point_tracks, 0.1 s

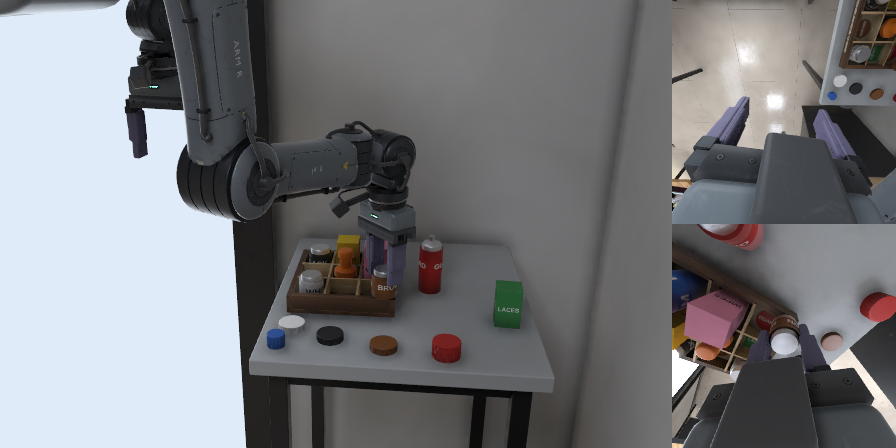R 84 82 1127, 0 93 36, 57 29 -77, 42. L -269 -117 1066, 0 94 35, 96 10 -26, 94. Base. Camera 555, 0 -94 -35
0: (385.8, 204.9, 1.084)
1: (373.0, 265.1, 1.151)
2: (395.9, 277.6, 1.104)
10: (161.0, 75.1, 1.024)
11: (200.0, 153.1, 1.051)
12: (136.8, 148.2, 1.081)
base: (0.000, 0.000, 0.000)

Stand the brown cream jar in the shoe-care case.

0: (377.4, 194.0, 1.082)
1: (366.2, 255.5, 1.147)
2: (386.5, 266.5, 1.104)
10: (161.0, 75.2, 1.023)
11: (200.0, 153.1, 1.051)
12: (136.8, 148.2, 1.081)
